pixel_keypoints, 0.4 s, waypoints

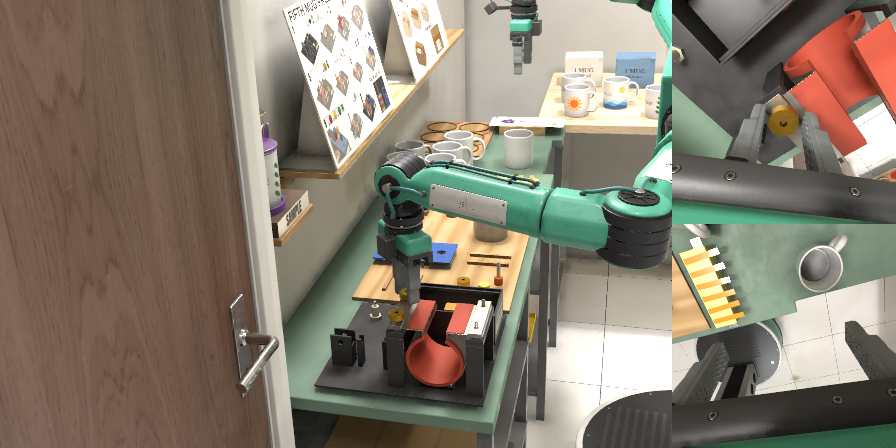R 489 -418 2265, 7 92 39, 38 -39 84, 110. L 122 116 1495, 8 92 40, 40 34 -85, 34. Base. Camera 849, -7 -92 -39

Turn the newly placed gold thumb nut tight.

R685192500679270500689252500 L566504501582604505557594496 B500500500
